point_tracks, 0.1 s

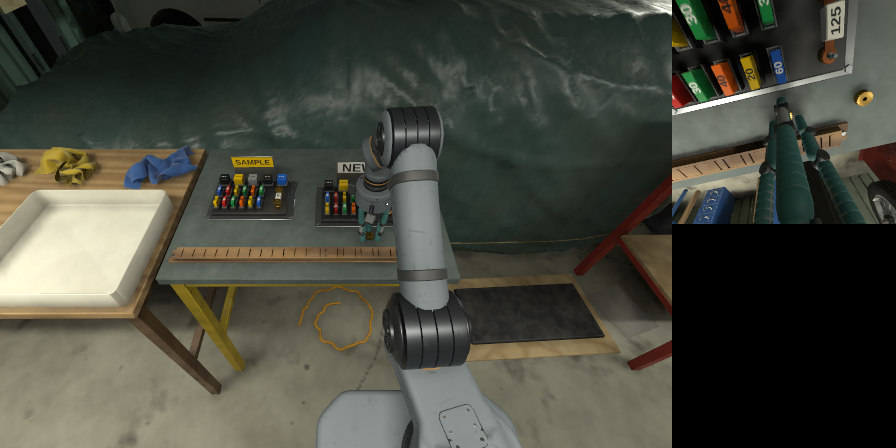R 101 30 952, 0 66 75, 86 -38 33, 35. Base. Head 0 49. Camera 755, 0 -66 -75
0: (372.4, 204.6, 0.862)
1: (361.2, 236.6, 0.943)
2: (376.5, 229.4, 0.961)
base: (0.000, 0.000, 0.000)
head: (0.001, 0.851)

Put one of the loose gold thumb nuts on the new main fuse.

0: (372.4, 204.6, 0.862)
1: (363.3, 235.6, 0.945)
2: (374.4, 230.4, 0.958)
